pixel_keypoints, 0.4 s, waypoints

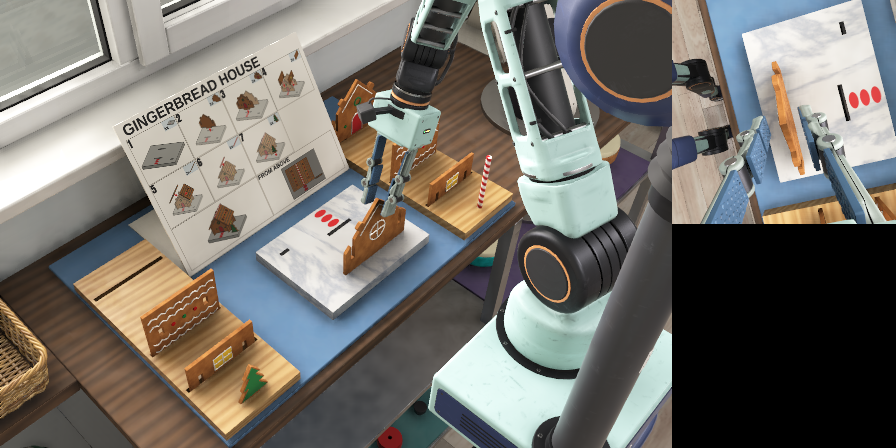R 76 -45 1297, -23 83 51, -72 -50 49, 34. Base. Camera 1052, 0 -70 -71

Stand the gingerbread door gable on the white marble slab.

R558328489553433492529412492 B500500500
